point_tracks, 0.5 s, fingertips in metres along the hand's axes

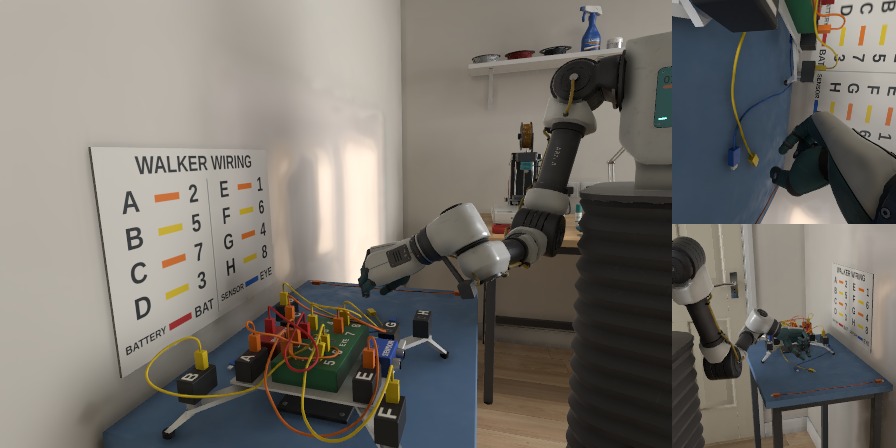R 80 136 793, -19 55 81, -96 9 -28, 10, tips 15 29 124, 15 64 126, 6 44 74, -10 40 66, -21 39 59. Base. Camera 324, -4 -99 -16
0: (393.1, 262.4, 0.696)
1: (381.7, 289.5, 0.798)
2: (367.8, 291.6, 0.789)
3 thumb: (0.015, 0.029, 0.124)
4 index: (0.015, 0.064, 0.126)
5 middle: (0.006, 0.044, 0.074)
6 ring: (-0.010, 0.040, 0.066)
7 little: (-0.021, 0.039, 0.059)
base: (0.000, 0.000, 0.000)

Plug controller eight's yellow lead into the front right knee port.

0: (390.9, 272.0, 0.707)
1: (380.0, 297.1, 0.809)
2: (366.3, 299.1, 0.801)
3 thumb: (0.016, 0.029, 0.124)
6 ring: (-0.010, 0.040, 0.065)
